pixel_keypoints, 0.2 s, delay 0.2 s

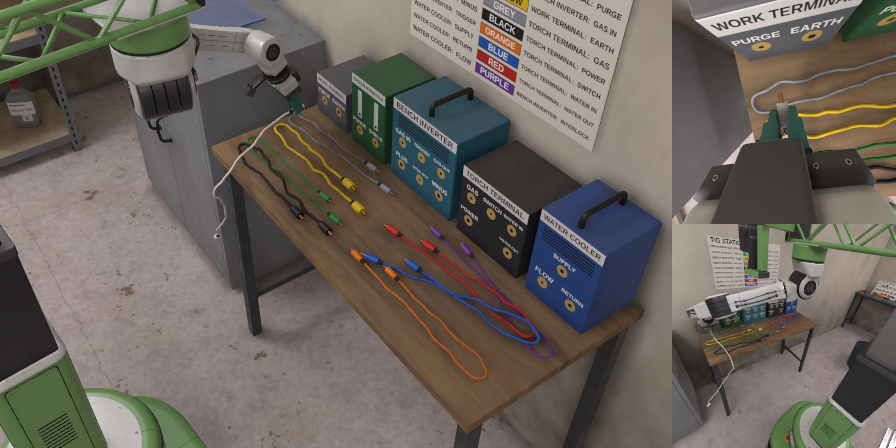R -111 -326 2077, 32 54 78, 56 55 -62, 14. Base. Camera 2085, -2 -73 -68

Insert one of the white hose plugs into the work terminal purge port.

R443279500457322497462326502 B509521500
